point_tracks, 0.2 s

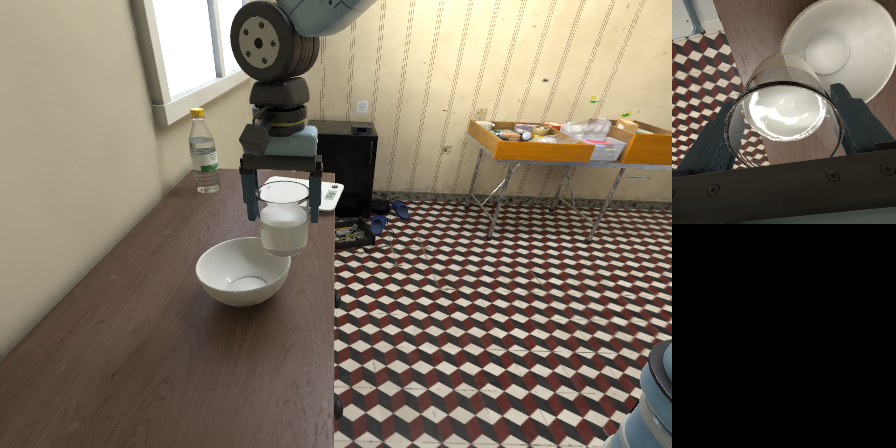R -78 -20 516, -4 87 49, -100 -3 -2, 81. Camera 407, 4 -87 -50
0: (279.7, 129.4, 0.457)
1: (316.6, 211.0, 0.517)
2: (249.1, 208.7, 0.515)

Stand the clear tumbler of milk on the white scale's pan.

0: (281.6, 118.8, 0.504)
1: (312.1, 194.5, 0.565)
2: (256.3, 192.4, 0.563)
